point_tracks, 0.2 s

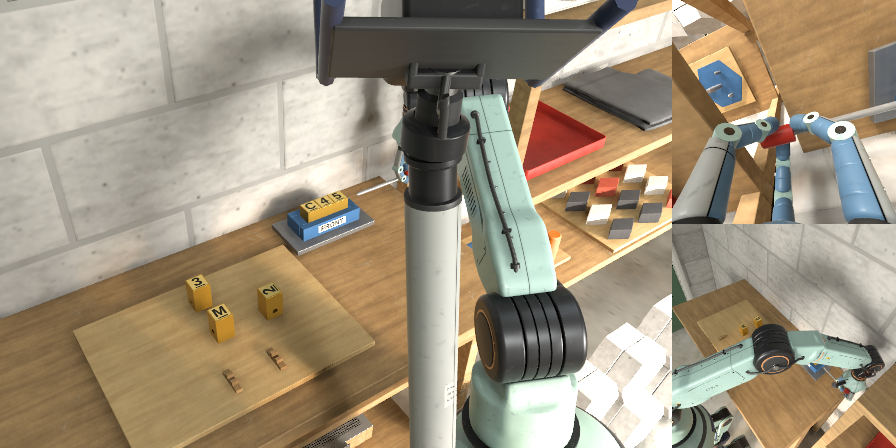R 171 -114 1500, -1 78 63, -96 -18 21, 21, tips 0 -15 146, 16 7 144, -20 10 146. Base. Camera 904, 3 -78 -62
0: (414.0, 127.9, 1.425)
1: (418.3, 174.9, 1.495)
2: (400.8, 172.0, 1.504)
3: (0.000, -0.015, 0.146)
4: (0.016, 0.007, 0.144)
5: (-0.020, 0.010, 0.146)
base: (0.000, 0.000, 0.000)

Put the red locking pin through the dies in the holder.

0: (411.8, 134.8, 1.434)
1: (413.1, 180.5, 1.507)
2: (401.9, 178.6, 1.513)
3: (0.000, -0.009, 0.143)
4: (0.009, 0.005, 0.141)
5: (-0.008, 0.001, 0.139)
base: (0.000, 0.000, 0.001)
